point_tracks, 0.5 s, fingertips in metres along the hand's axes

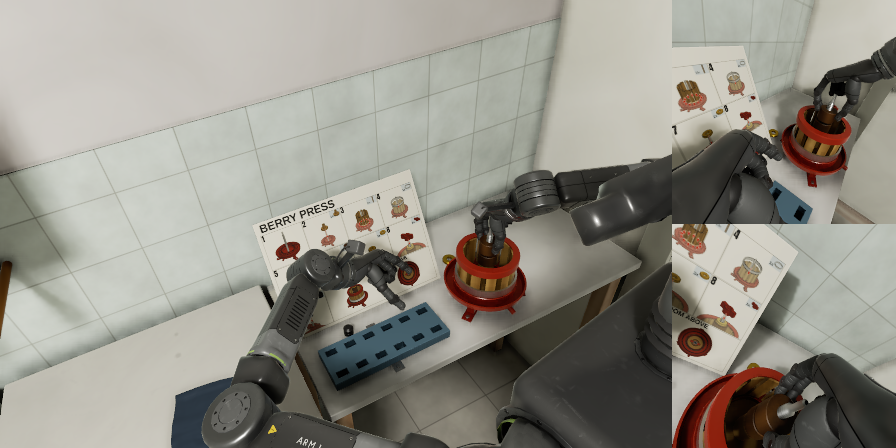R 347 39 1037, 10 78 61, -22 -59 78, 37, tips 15 19 124, 24 71 125, 6 72 125, -10 43 56, -22 42 51. L 141 129 957, 79 58 22, -26 63 -74, 59, tips 15 3 124, 15 -97 126, 7 -44 74, -10 -40 66, -21 -39 60. Base. Camera 883, -10 -78 -62
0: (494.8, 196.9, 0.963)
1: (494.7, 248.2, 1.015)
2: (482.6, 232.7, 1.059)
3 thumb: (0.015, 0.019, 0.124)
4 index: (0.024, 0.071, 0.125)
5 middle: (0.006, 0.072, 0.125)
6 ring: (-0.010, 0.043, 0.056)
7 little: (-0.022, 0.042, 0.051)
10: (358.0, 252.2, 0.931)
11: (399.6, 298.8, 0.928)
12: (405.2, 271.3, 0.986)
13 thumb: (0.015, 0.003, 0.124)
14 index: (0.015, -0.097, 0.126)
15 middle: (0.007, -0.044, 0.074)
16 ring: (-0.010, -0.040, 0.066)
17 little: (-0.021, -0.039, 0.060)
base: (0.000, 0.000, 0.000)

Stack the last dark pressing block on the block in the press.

0: (494.4, 199.4, 0.966)
1: (492.8, 248.4, 1.023)
2: (483.8, 236.7, 1.057)
3 thumb: (0.015, 0.022, 0.124)
4 index: (0.024, 0.069, 0.125)
5 middle: (0.006, 0.070, 0.125)
6 ring: (-0.010, 0.044, 0.055)
10: (358.0, 252.3, 0.931)
11: (399.6, 298.8, 0.928)
12: (405.2, 271.5, 0.986)
